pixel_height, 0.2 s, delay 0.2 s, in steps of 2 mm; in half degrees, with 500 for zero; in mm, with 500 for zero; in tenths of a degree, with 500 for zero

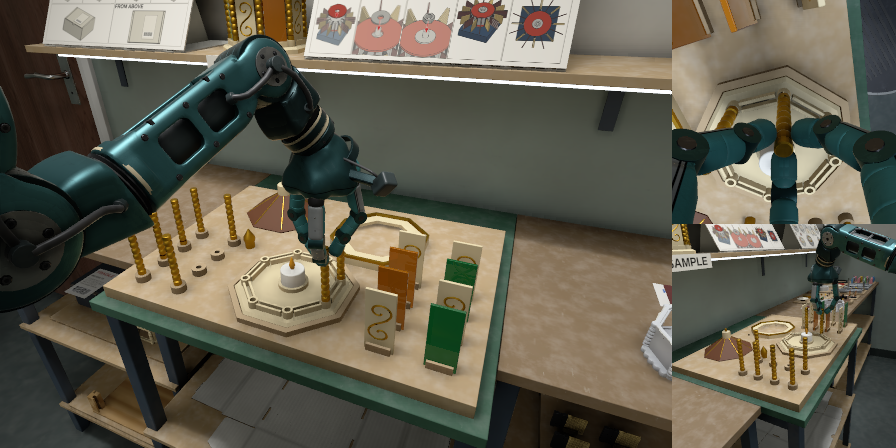R -21 309 481, 0 100 0, -93 0 -37, 13, tips 0 -15 152, 13 7 152, -13 7 152. Base. Camera 1242, -1 49 87, 100 1 0

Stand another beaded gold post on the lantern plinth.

R318230479500500500509t500496500i504502500m496502500 B500500500
